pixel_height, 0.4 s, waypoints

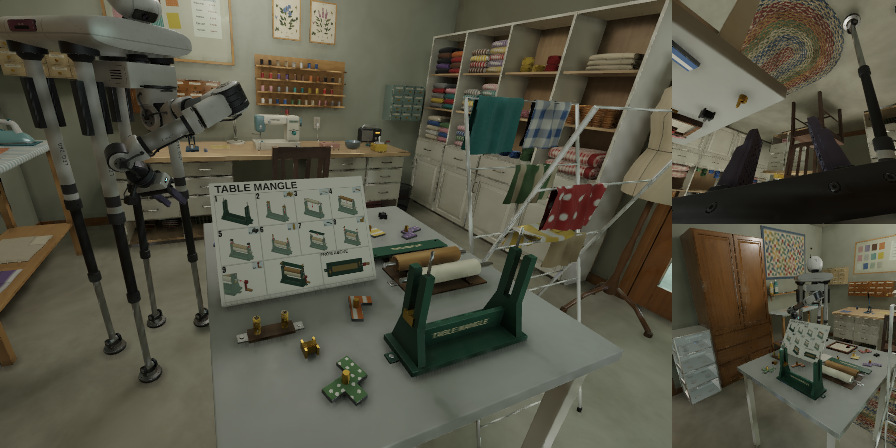R -523 385 1021, 32 77 56, -95 25 20, 52. Base. Camera 500, 2 39 92, 100 -6 0

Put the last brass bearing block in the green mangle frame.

R174201115 B512471512
